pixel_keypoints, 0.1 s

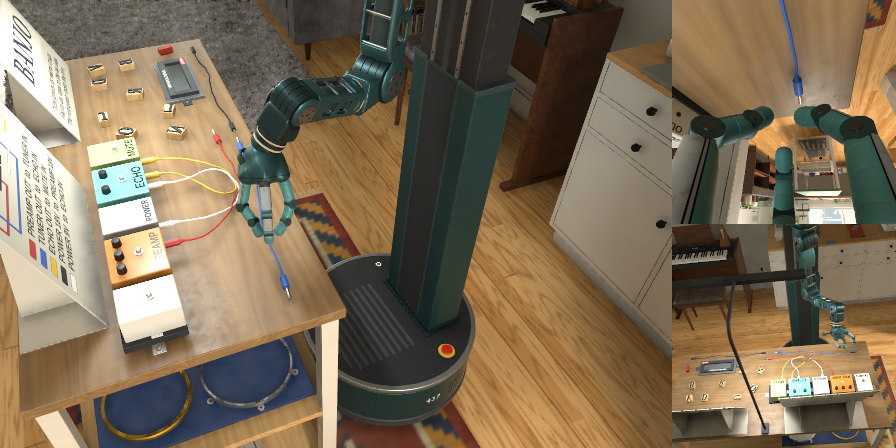R -124 11 1086, 5 96 26, 92 6 -40, 34, tips 0 -20 153, 17 10 152, -32 18 152. Base. Camera 1668, 1 -74 -68

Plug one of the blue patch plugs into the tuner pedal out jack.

R432428510429521507452521514t500500500i500500500m510494500 B500500500
